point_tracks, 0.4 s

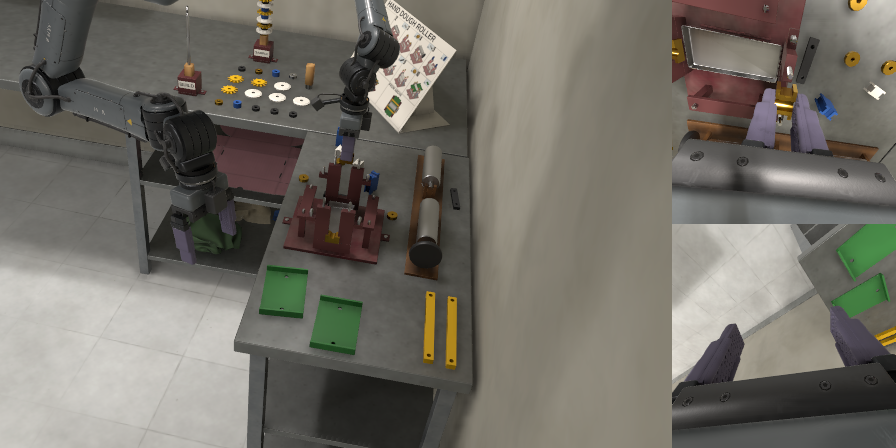R -227 31 1207, 4 84 55, 56 -47 68, 94. L 28 -177 1674, -10 77 63, 14 -61 78, 20. Base. Camera 1084, 10 -77 -62
0: (197.7, 181.9, 1.141)
1: (185.3, 256.5, 1.168)
2: (229.2, 225.0, 1.245)
10: (352.2, 109.0, 1.599)
11: (347.5, 147.2, 1.690)
12: (345.4, 155.9, 1.659)
base: (0.000, 0.000, 0.000)

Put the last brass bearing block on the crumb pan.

0: (197.8, 181.8, 1.141)
1: (185.5, 256.4, 1.168)
2: (229.3, 224.9, 1.246)
10: (352.1, 111.5, 1.604)
11: (347.0, 151.5, 1.688)
12: (345.9, 155.9, 1.672)
